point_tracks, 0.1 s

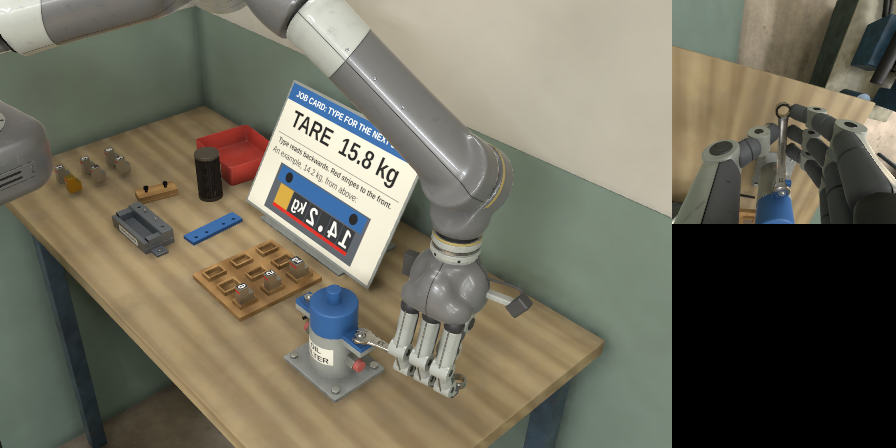R 133 187 997, -6 87 49, -59 36 -72, 7, tips 0 -18 176, 30 15 178, 0 13 178, -30 13 177. Base. Camera 818, 0 -83 -56
0: (447.7, 289.5, 0.938)
1: (441.1, 360.1, 1.006)
2: (430.8, 370.5, 0.987)
3: (0.000, -0.018, 0.176)
4: (0.030, 0.015, 0.178)
5: (0.000, 0.013, 0.178)
6: (-0.030, 0.013, 0.177)
base: (0.000, 0.000, 0.000)

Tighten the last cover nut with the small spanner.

0: (441.0, 298.2, 0.925)
1: (433.1, 370.4, 0.991)
2: (423.5, 377.1, 0.978)
3: (0.000, 0.002, 0.167)
4: (0.030, 0.002, 0.172)
5: (0.000, 0.006, 0.176)
6: (-0.030, 0.003, 0.173)
